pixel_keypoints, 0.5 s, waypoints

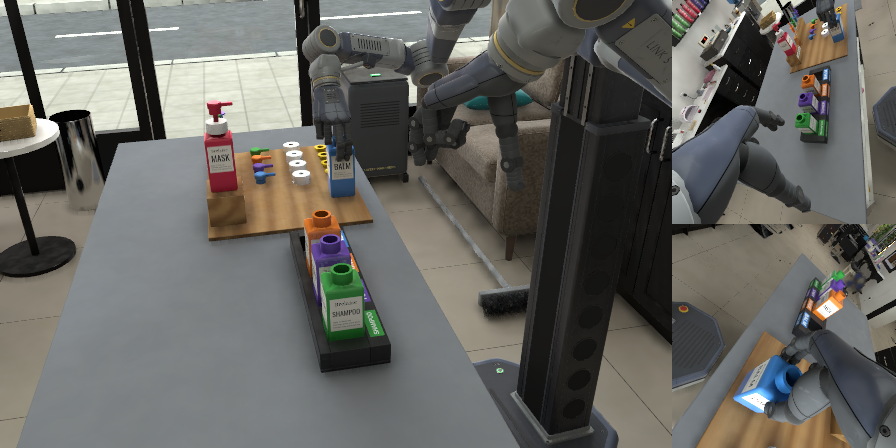R 10 -161 1411, 4 89 46, 18 45 -87, 51, tips 15 9 124, 23 75 125, 6 74 125, -10 40 63, -21 39 57. L 144 -64 706, 4 88 47, 70 31 -65, 96, tips 15 12 123, 23 -106 124, 6 -106 125, -10 -40 66, -21 -39 60. Base. Camera 627, -3 -88 -46

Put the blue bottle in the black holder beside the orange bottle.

R500298478500373475503386483t501525497i499487498m500486496r500500496l500501496 L637248500t500500500i499500500m500500500r500500500l501500500 B500500500
